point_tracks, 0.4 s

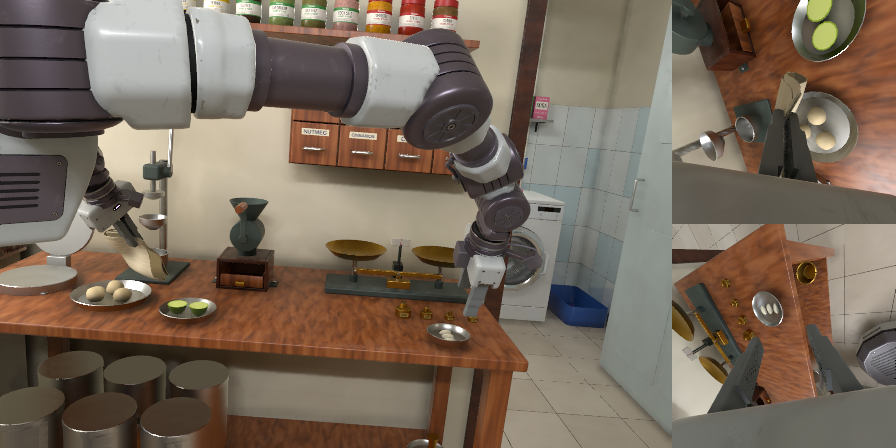R 241 138 905, -6 76 65, -5 64 -76, 57. L -435 46 1079, 26 75 61, -52 64 -56, 5. Camera 438, 8 -98 -20
0: (482.4, 250.8, 0.828)
1: (462.8, 282.5, 0.935)
2: (469.2, 314.4, 0.876)
10: (107.5, 201.9, 1.006)
11: (133.0, 247.8, 1.073)
12: (141.3, 240.4, 1.086)

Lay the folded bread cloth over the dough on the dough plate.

0: (482.8, 251.2, 0.827)
1: (463.3, 282.9, 0.934)
2: (469.7, 314.8, 0.875)
10: (84.6, 202.1, 1.023)
11: (114.5, 246.4, 1.089)
12: (123.1, 239.1, 1.100)
